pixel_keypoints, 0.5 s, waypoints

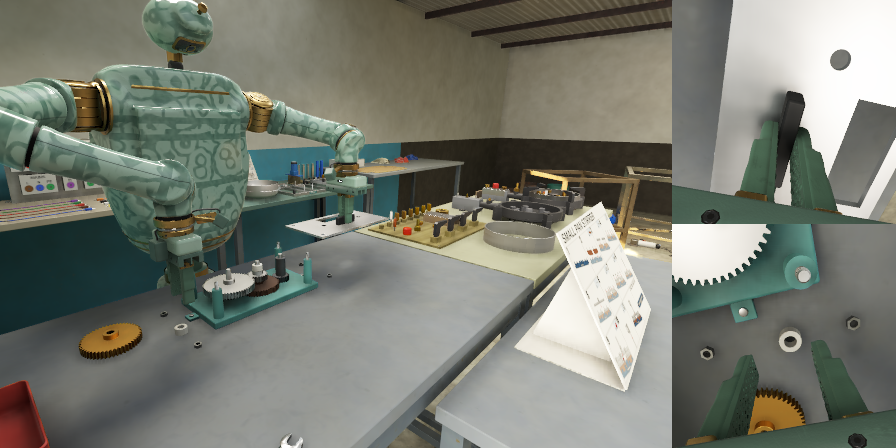R -296 132 713, -1 97 26, 72 18 -67, 42. L 27 -16 1035, -1 97 26, -72 -18 67, 11. Base. Camera 399, 1 -96 -26

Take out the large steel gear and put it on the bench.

R379466607376543600391553606 L509425500505488496512490503 B500500500
